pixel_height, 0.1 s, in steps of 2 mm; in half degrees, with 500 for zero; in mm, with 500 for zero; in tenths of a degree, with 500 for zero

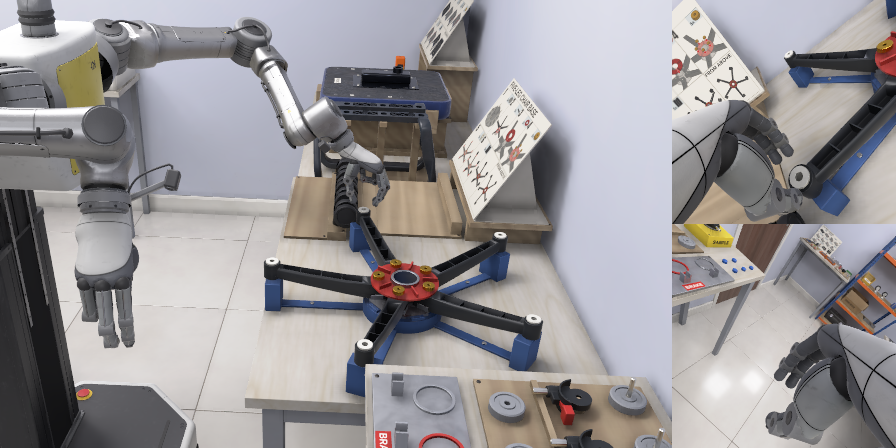R -261 527 715, 0 100 0, 15 0 -99, 38, tips 14 24 134, 26 77 136, 7 78 135, -11 44 71. L 97 702 1504, 0 100 0, -100 0 2, 38, tips 14 -23 134, 26 -78 135, 6 -78 135, -11 -43 68. Base. Camera 1620, 2 46 89, 100 -4 0

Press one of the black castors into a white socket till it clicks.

R122323546500500500499t500500500r500500500 L364190470500500500499t500500500i500500500m501500500r500500503 B500500500
